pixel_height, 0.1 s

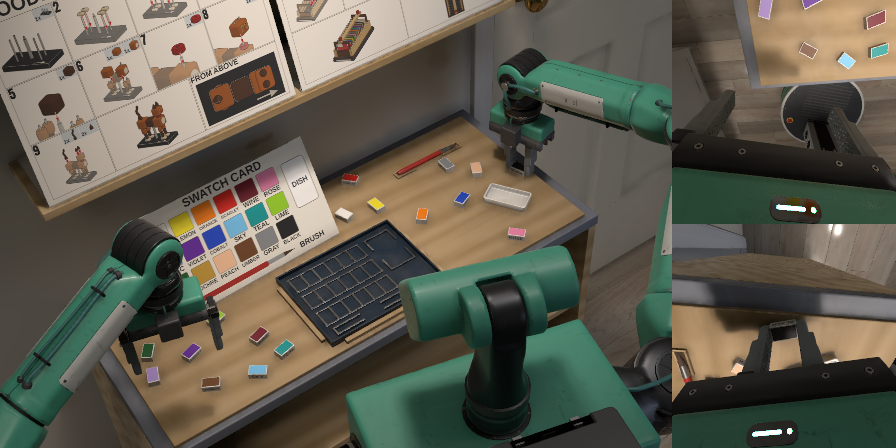R 239 1305 1475, 1 100 0, 75 -1 -66, 29. L -325 1164 952, 0 100 0, 95 0 32, 110. Base. Camera 1331, -6 70 72, 100 8 0

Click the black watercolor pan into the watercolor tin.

R519163027500500500489 L176351167 B500500500
